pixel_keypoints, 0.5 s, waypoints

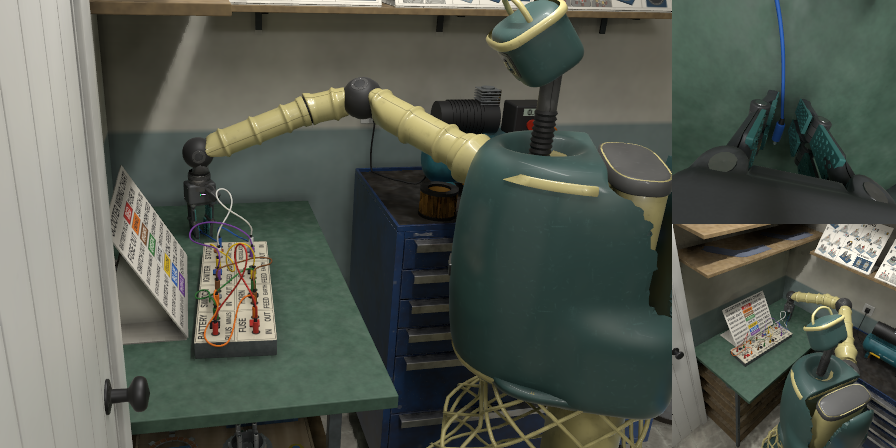R -390 16 1991, -4 92 38, -88 15 -45, 26. Base. Camera 813, 4 -92 -38

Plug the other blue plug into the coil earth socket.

R364449500370506499361508502 B500500500
